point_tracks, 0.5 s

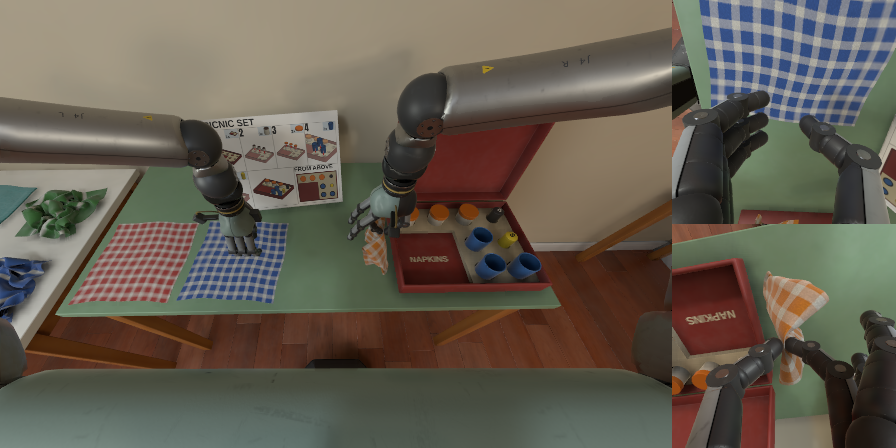R 114 13 573, -1 57 82, -100 -6 3, 0, tips 0 -10 146, 23 78 145, 0 8 147, -23 77 145. L -228 49 648, 0 59 81, -1 -81 59, 30, tips 0 25 145, 23 -22 146, 0 -23 147, -23 -23 147. Base. Head 0 54. Camera 669, 0 -58 -81
0: (393.4, 194.9, 0.475)
1: (387.0, 228.6, 0.573)
2: (378.5, 228.1, 0.574)
3: (0.000, -0.010, 0.146)
4: (0.023, 0.078, 0.145)
5: (0.000, 0.008, 0.147)
6: (-0.023, 0.077, 0.145)
10: (235.3, 213.5, 0.550)
11: (252.2, 233.3, 0.662)
12: (248.4, 249.2, 0.633)
13: (0.000, 0.025, 0.145)
14: (0.023, -0.022, 0.146)
15: (0.000, -0.023, 0.147)
16: (-0.023, -0.023, 0.147)
base: (0.000, 0.000, 0.000)
head: (-0.001, 0.948)

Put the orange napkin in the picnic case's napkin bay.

0: (425.8, 193.7, 0.472)
1: (414.3, 227.9, 0.570)
2: (405.8, 227.5, 0.571)
3: (0.000, 0.000, 0.142)
5: (0.000, -0.006, 0.141)
6: (-0.023, 0.078, 0.145)
10: (235.5, 213.6, 0.551)
11: (252.3, 233.2, 0.663)
12: (248.6, 249.3, 0.633)
15: (0.000, -0.024, 0.147)
